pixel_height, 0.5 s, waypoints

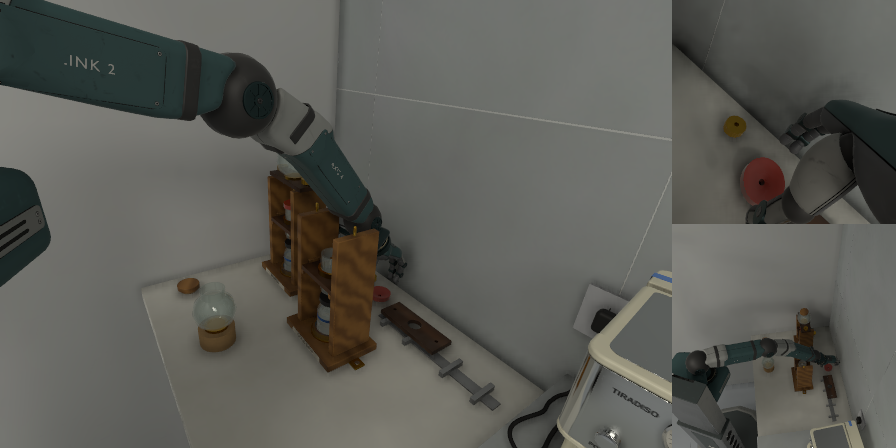R 129 491 759, -6 100 6, 77 1 63, 74, tips 15 2 124, 21 92 126, 4 91 125. Base. Camera 540, 2 41 91, 100 -4 0

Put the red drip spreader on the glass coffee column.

R379290020500500500484t500508500i500492500m500491500 B500500500
